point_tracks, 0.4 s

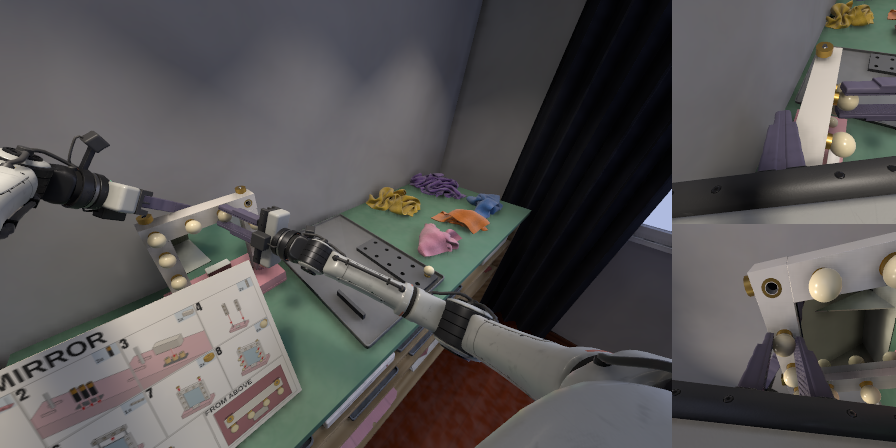R -271 -19 569, -89 -34 31, -25 92 31, 30. L -372 -37 569, 30 12 95, 92 21 -32, 0. Base. Head -30 33. Camera 566, 0 -84 -55
0: (262.9, 232.6, 0.532)
1: (225.1, 205.6, 0.561)
2: (223.1, 224.4, 0.576)
10: (126.6, 197.0, 0.456)
11: (185.9, 208.7, 0.566)
12: (180.0, 207.2, 0.573)
base: (0.000, 0.000, 0.000)
head: (-0.524, 0.577)

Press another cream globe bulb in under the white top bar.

0: (263.2, 233.1, 0.530)
1: (225.5, 203.6, 0.557)
2: (222.9, 227.1, 0.576)
10: (129.8, 200.3, 0.459)
11: (188.3, 211.7, 0.569)
12: (182.5, 210.2, 0.576)
